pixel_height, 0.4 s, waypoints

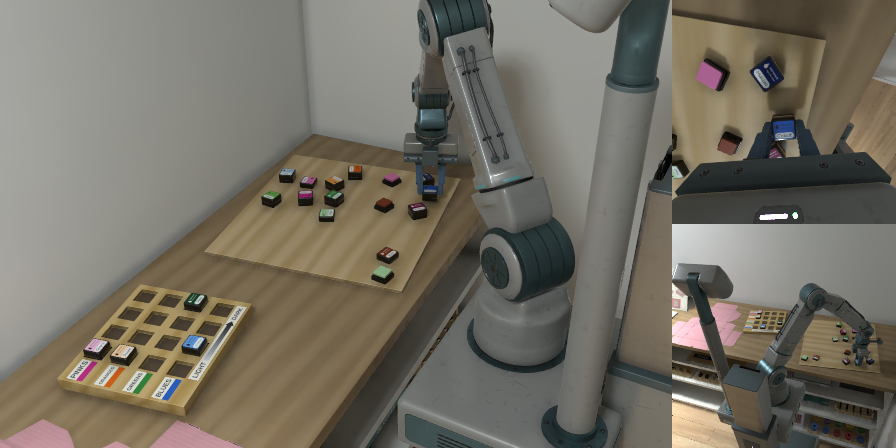R 161 834 1433, 0 100 0, 99 0 -15, 32. Base. Camera 877, -3 54 84, 100 5 0

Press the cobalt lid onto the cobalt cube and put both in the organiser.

R429179063500500500488 B500500500
